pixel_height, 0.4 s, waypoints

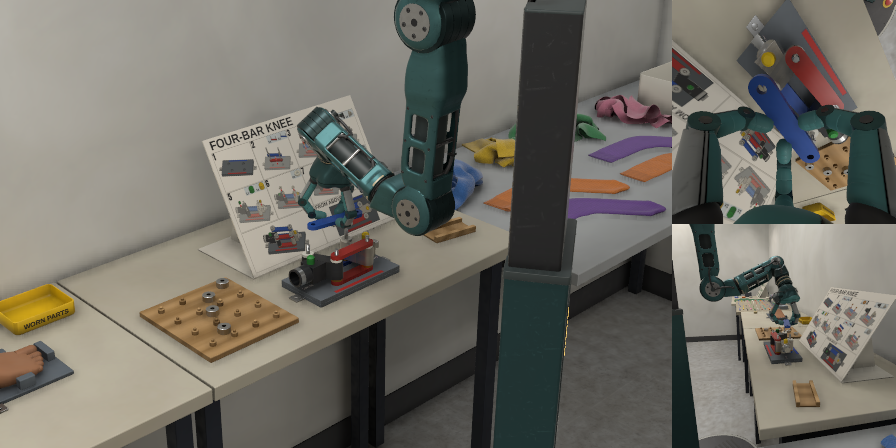R -14 931 2001, -4 100 7, -48 4 -88, 29, tips 0 -22 135, 22 13 136, -18 10 135. Base. Camera 1052, 0 42 91, 100 1 0

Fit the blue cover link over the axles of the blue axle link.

R324229104496480496485t500501500i495497498m502499499 B500500500
